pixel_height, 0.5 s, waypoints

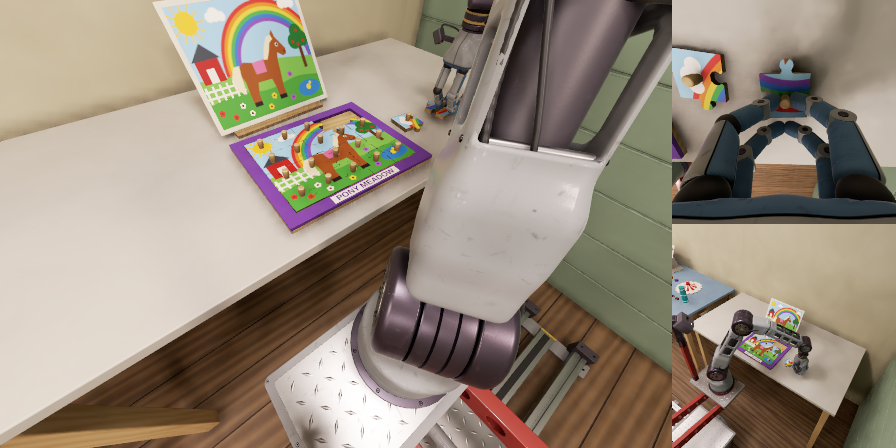R 274 296 594, 0 100 0, 77 0 64, 8, tips 18 -10 147, 18 14 147, -18 6 146, -18 -6 146. Base. Camera 328, 0 79 61, 100 0 0

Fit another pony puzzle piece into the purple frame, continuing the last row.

R438082081500439500492t500506498i500491497m500494497r500506497 B500500500
